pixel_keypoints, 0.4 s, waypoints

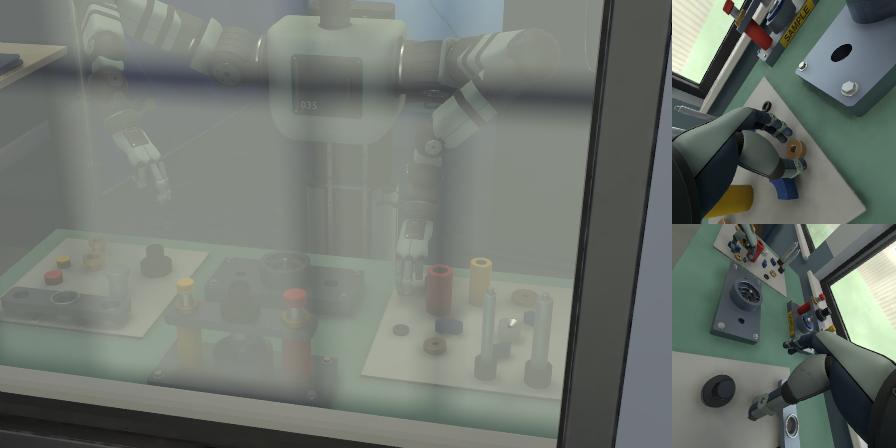R -336 -59 1749, 1 91 42, 65 32 -69, 81, tips 13 -11 103, 20 89 104, 5 90 105, -8 34 55. L 127 107 1746, 1 91 41, 23 -40 89, 34, tips 12 -15 105, 20 -62 105, 6 -62 106, -8 -34 55. Base. Camera 844, -1 -91 -42

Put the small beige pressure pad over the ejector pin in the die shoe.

R309356500t500500500i500500500r500500500 L570502502571584498568598506t500493500i500508500m500510500r500500500 B500500500
